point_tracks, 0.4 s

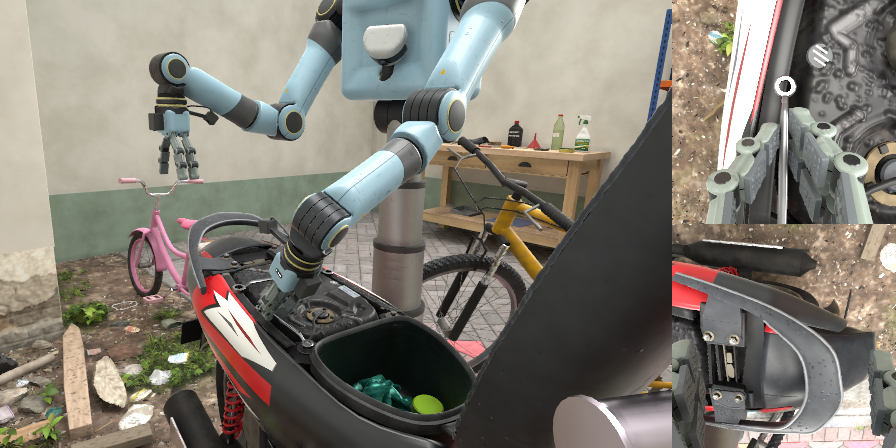R -361 -106 1004, -3 97 22, -69 -18 70, 104. L -113 158 792, -40 71 59, 72 -16 68, 6. Camera 1057, 3 -97 -22
0: (171.7, 121.2, 0.977)
1: (187.2, 178.9, 0.960)
2: (163.2, 173.1, 1.047)
10: (294.7, 268.0, 0.722)
11: (277.3, 309.5, 0.801)
12: (265.4, 313.7, 0.784)

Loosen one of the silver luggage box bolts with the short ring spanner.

0: (171.8, 121.2, 0.977)
1: (187.3, 178.9, 0.960)
2: (163.3, 173.1, 1.047)
10: (291.3, 269.1, 0.717)
11: (270.3, 312.2, 0.790)
12: (261.5, 315.8, 0.776)
